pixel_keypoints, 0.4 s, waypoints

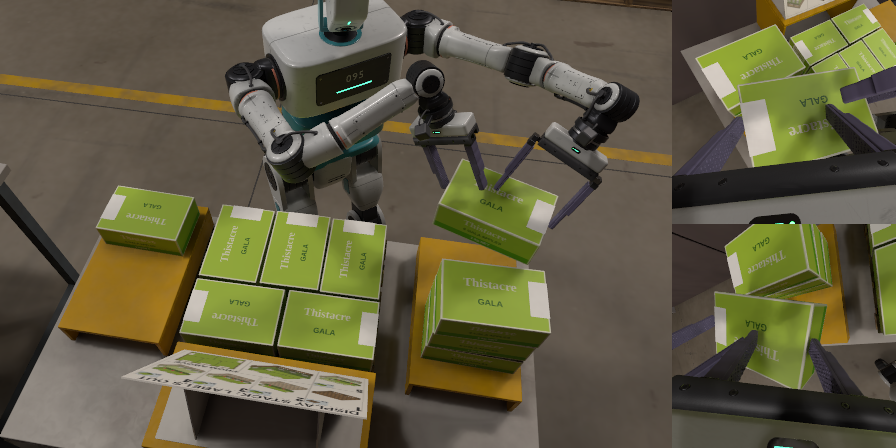R 278 -92 1151, 41 72 55, -74 -8 66, 81. L 409 -45 1122, -46 71 53, -80 -59 11, 128. Base. Camera 2068, 1 -57 -82

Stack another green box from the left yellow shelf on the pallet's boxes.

R611368500649437493611436495 L721403495655432496706496497 B500500500
